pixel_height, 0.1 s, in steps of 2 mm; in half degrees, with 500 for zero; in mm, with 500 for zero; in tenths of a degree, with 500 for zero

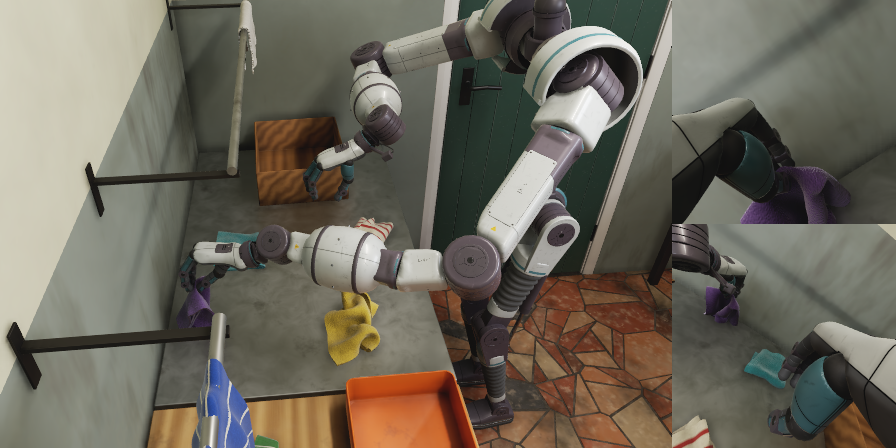R -33 903 1336, -21 98 -2, -97 -22 -9, 44, tips 21 26 153, 30 90 155, 6 90 155. L -355 979 1061, -52 86 -1, 85 52 2, 2, tips 15 -44 153, 30 -66 155, 5 -67 158. Base. Camera 1913, 0 60 80, 100 1 0

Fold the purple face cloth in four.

R326193504500500500499t501499500m500500500 L201284461500500503498t509473491i499517493m501514493 B500500500
